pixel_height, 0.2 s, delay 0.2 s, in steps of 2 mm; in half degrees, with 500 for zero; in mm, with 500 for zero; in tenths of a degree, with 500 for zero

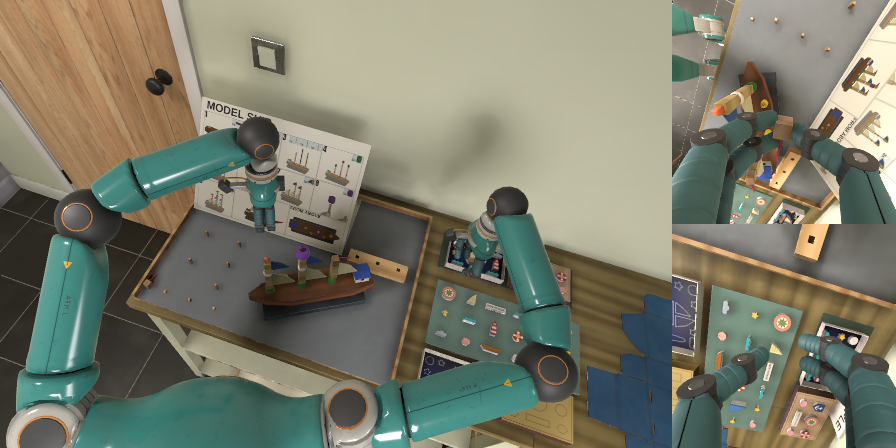R 373 852 472, -1 100 1, -2 -1 100, 27, tips 0 -23 146, 12 21 147, -12 22 147. L -92 759 508, 0 100 -3, -8 3 100, 7, tips 0 13 145, 12 -13 147, -12 -10 146. Base. Camera 1839, 6 83 55, 100 -8 0

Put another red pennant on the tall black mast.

R464261494t500500500i500500500m500500500 L296225560498483501493t500489496i500511496m500508497 B500500500
